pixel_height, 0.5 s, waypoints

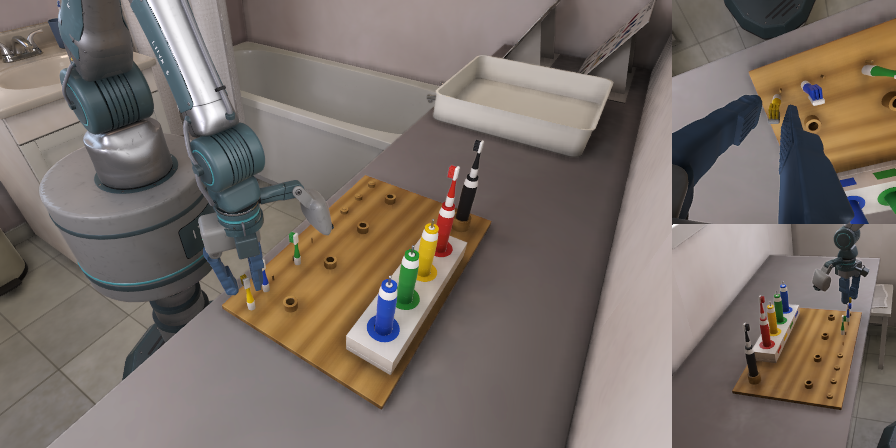R -144 533 469, 0 100 0, 93 0 36, 26. Camera 616, 0 65 76, 100 0 0

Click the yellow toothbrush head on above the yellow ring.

R255299031500500500500
